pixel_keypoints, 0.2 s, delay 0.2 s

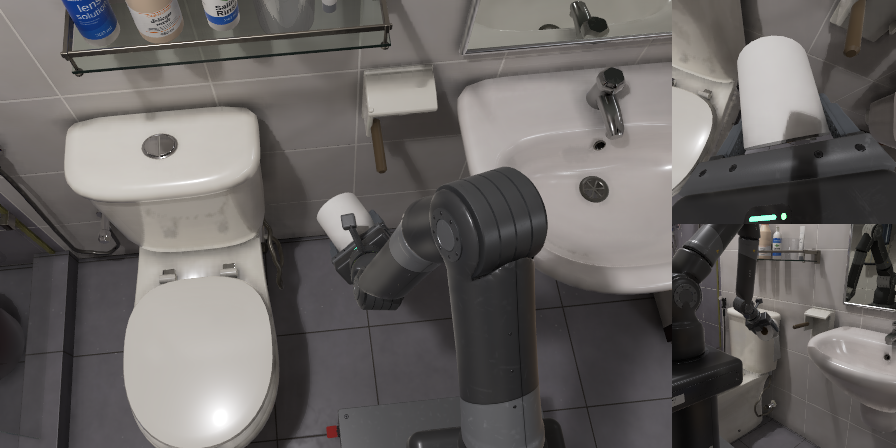R 37 16 1279, -16 -40 90, 77 -62 -14, 89. Camera 1511, -1 -38 -92

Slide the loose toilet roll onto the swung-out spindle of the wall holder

R551537502515504496566484507
